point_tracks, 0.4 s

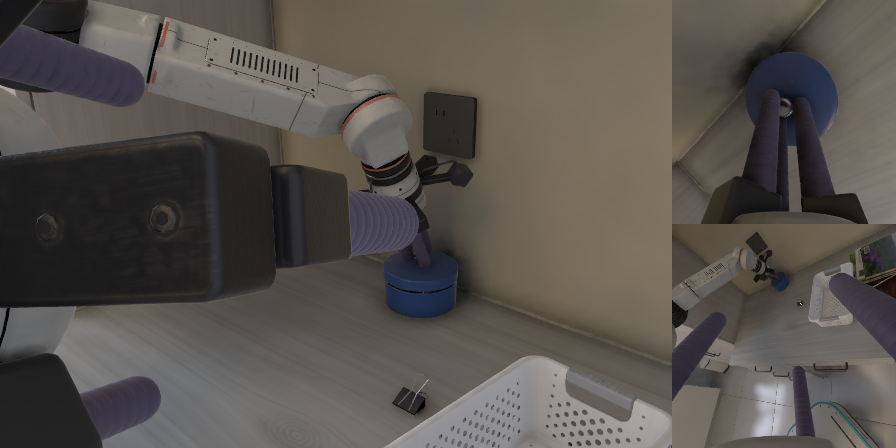R -46 4 229, 35 0 94, 93 -6 -35, 116. L 121 44 975, 32 73 61, 29 54 -79, 18. Camera 487, -4 -93 -37
0: (-169.5, 244.7, 0.117)
1: (46.4, 245.2, 0.253)
2: (392.9, 222.3, 0.205)
10: (396.2, 191.0, 0.902)
11: (423.4, 260.7, 0.960)
12: (413.3, 245.7, 0.990)

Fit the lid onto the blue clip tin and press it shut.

0: (-168.5, 246.1, 0.117)
1: (47.1, 245.5, 0.253)
2: (393.8, 222.5, 0.205)
10: (396.0, 198.5, 0.907)
11: (420.7, 263.7, 0.972)
12: (415.4, 255.7, 0.988)
